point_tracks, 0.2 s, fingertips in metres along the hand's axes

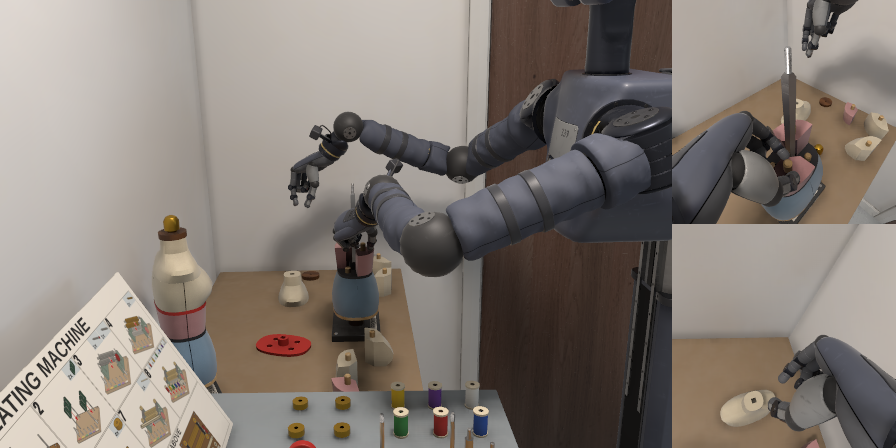R -86 -57 1639, -12 99 8, -81 -14 57, 10, tips 15 29 124, 15 65 126, 6 43 74, -10 40 66, -22 39 60. L 59 46 1435, 28 65 70, 88 11 -46, 8, tips 17 -31 124, 15 -64 124, 6 -45 62, -10 -43 56, -22 -42 51. Base. Camera 680, -3 -96 -29
0: (306.3, 152.7, 1.629)
1: (305.5, 201.1, 1.631)
2: (296.2, 199.6, 1.648)
3 thumb: (0.015, 0.029, 0.124)
4 index: (0.015, 0.065, 0.126)
5 middle: (0.006, 0.043, 0.074)
6 ring: (-0.010, 0.040, 0.066)
7 little: (-0.022, 0.039, 0.060)
10: (346.9, 207.6, 1.351)
11: (367.5, 244.9, 1.429)
12: (356.1, 243.2, 1.442)
13 thumb: (0.017, -0.031, 0.124)
14 index: (0.015, -0.064, 0.124)
15 middle: (0.006, -0.045, 0.062)
16 ring: (-0.010, -0.043, 0.056)
17 little: (-0.022, -0.042, 0.051)
base: (0.000, 0.000, 0.000)

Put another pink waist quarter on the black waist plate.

0: (306.2, 152.7, 1.629)
1: (305.5, 201.1, 1.631)
2: (296.1, 199.6, 1.648)
7 little: (-0.021, 0.039, 0.060)
10: (346.8, 203.9, 1.349)
11: (367.7, 241.5, 1.426)
12: (355.5, 239.8, 1.440)
13 thumb: (0.016, -0.030, 0.124)
14 index: (0.015, -0.065, 0.124)
16 ring: (-0.011, -0.043, 0.055)
